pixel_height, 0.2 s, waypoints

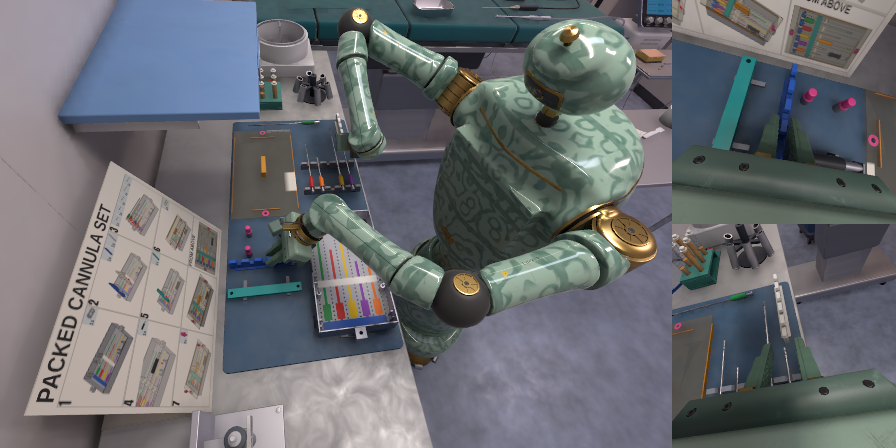R 96 644 756, -12 67 73, 99 0 16, 30. L -96 683 371, -62 78 -9, -16 -1 99, 15. Base. Camera 727, 7 82 57, 100 -9 0

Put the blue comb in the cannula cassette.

L271256044500500500485 B500500500
